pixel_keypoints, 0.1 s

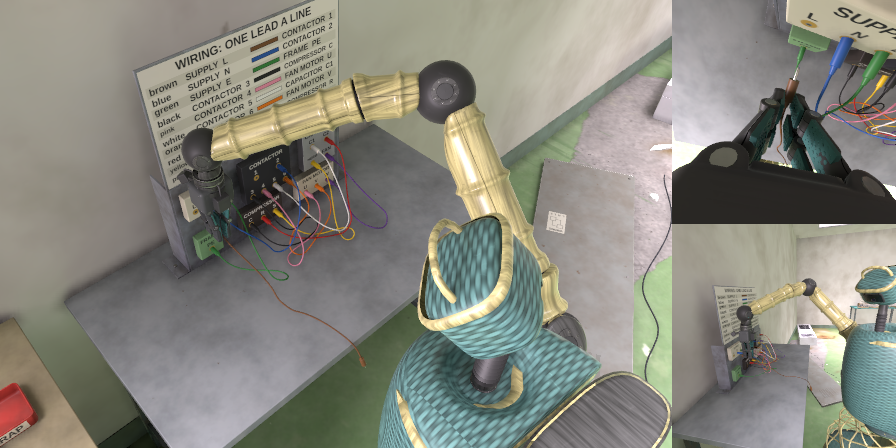R -269 9 1345, -2 68 73, 74 -48 47, 10. Base. Camera 1193, 0 -70 -72

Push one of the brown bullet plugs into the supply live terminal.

R375448500379508502386502498 B500500500
